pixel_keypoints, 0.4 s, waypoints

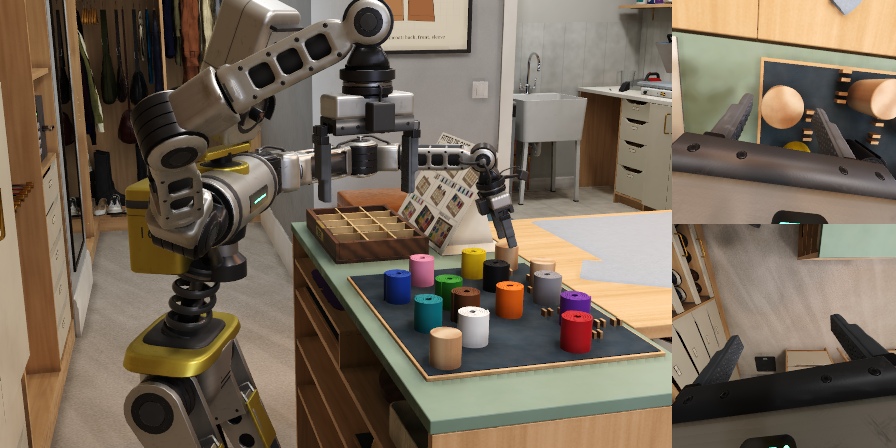R 41 -47 1049, 1 97 25, 90 -11 41, 110. L 412 34 1956, 32 91 25, 10 24 -97, 74. Base. Camera 602, -1 -97 -24

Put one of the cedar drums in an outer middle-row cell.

R530305500 L655460502674536502663521502 B500500500
